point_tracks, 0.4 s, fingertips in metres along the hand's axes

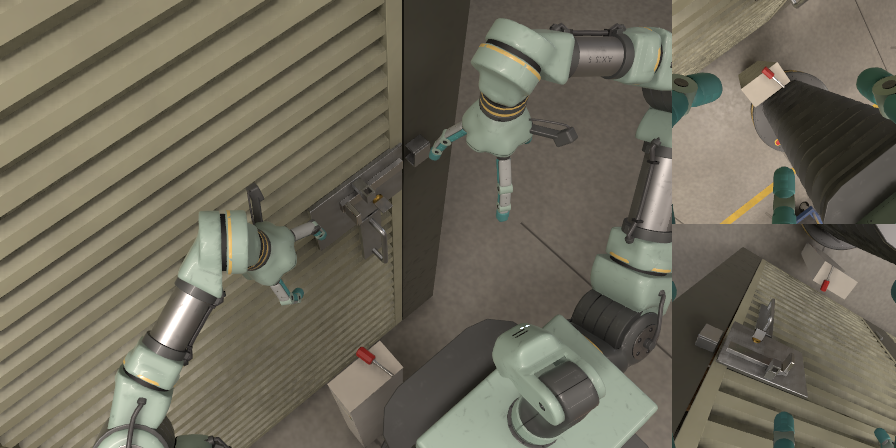R 230 -87 921, 10 46 88, -78 59 -22, 142, tips 0 -82 147, 71 41 147, -71 41 147. L -71 57 984, 30 15 94, 74 -66 -13, 96, tips 0 60 147, 46 -27 147, -47 -27 147. Camera 2176, -10 -46 -89
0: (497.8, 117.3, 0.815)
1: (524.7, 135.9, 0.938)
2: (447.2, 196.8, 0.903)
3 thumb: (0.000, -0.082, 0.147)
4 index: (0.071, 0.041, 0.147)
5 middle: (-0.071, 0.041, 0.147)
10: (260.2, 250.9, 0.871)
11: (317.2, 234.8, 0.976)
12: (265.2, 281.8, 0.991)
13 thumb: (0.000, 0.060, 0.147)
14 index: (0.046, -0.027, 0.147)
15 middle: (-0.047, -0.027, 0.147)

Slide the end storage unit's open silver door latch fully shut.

0: (497.9, 117.5, 0.814)
1: (524.8, 136.0, 0.938)
2: (447.3, 196.9, 0.903)
10: (250.7, 298.3, 0.915)
11: (306.8, 262.5, 1.000)
12: (279.7, 294.5, 1.037)
13 thumb: (0.000, 0.047, 0.147)
14 index: (0.029, -0.017, 0.147)
15 middle: (-0.030, -0.017, 0.147)
